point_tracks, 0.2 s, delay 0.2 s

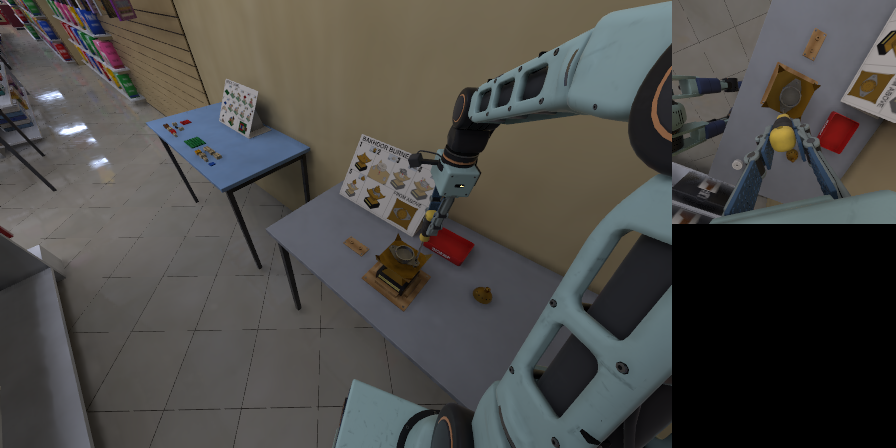R 248 -3 609, 0 70 71, 6 -71 70, 31. Base. Camera 750, 0 -70 -72
0: (446.5, 183.8, 0.523)
1: (432.9, 228.9, 0.591)
2: (428.6, 215.0, 0.626)
base: (0.000, 0.000, 0.000)

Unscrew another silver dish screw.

0: (446.2, 184.8, 0.525)
1: (425.8, 226.2, 0.601)
2: (435.4, 219.1, 0.619)
